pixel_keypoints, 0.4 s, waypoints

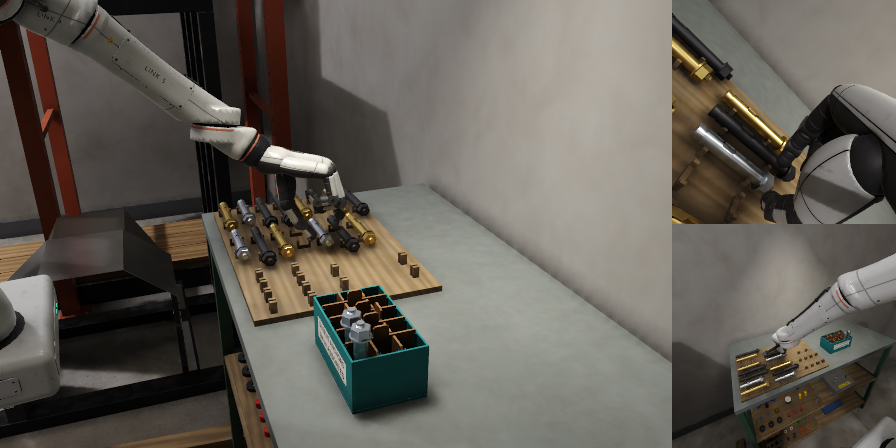R -25 5 1229, 30 92 25, 92 -35 18, 17, tips 21 39 176, 22 93 178, 9 62 105, -14 57 93, -30 55 84. Base. Camera 553, -3 -92 -40

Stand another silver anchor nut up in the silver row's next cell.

R468432505480519506494510505t500505500i500495499m501500499r499500499l500501499 B500500500
